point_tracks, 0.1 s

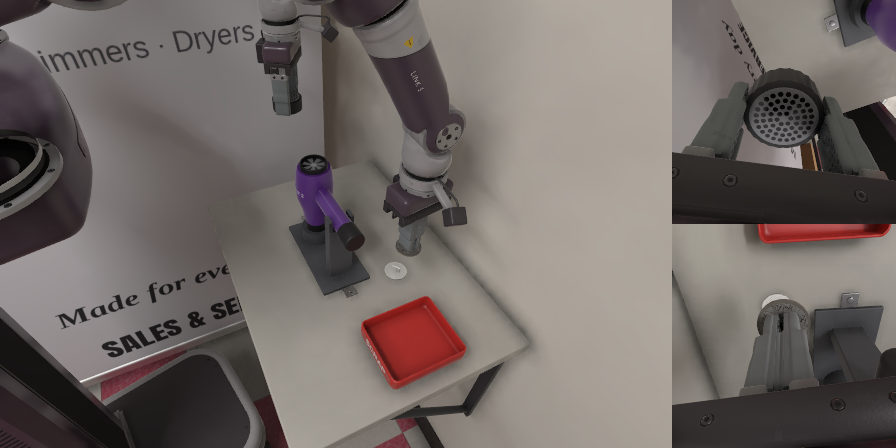R 126 27 675, -1 71 71, -85 37 -38, 3. L -98 -248 794, 0 72 70, -15 69 -71, 58. Base. Camera 631, 0 -71 -70
0: (419.8, 183.8, 0.591)
1: (413.7, 236.0, 0.680)
2: (403.2, 241.1, 0.671)
10: (280.7, 37.4, 0.710)
11: (281.5, 109.2, 0.767)
12: (290.7, 90.9, 0.822)
base: (0.000, 0.000, 0.000)

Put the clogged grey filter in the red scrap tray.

0: (423.9, 223.5, 0.571)
1: (416.9, 272.3, 0.659)
2: (407.7, 277.6, 0.651)
10: (280.7, 37.4, 0.710)
11: (282.1, 107.9, 0.770)
12: (290.1, 92.0, 0.818)
